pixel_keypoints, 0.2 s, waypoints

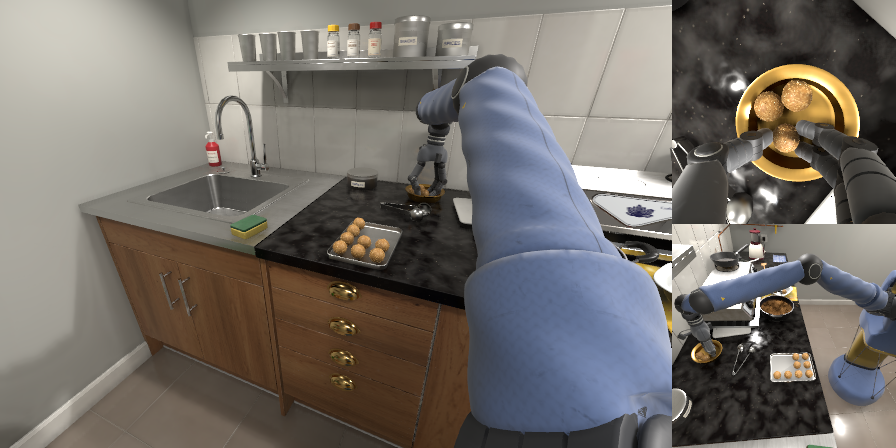R 333 -123 1124, -10 90 42, 97 0 23, 27, tips 0 -25 176, 15 25 178, -15 25 178. Base. Head -43 26. Camera 421, 0 -90 -44

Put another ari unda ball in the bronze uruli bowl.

R594403499583450501590450498t500503499i500497499m500498499 B500500500 E501501
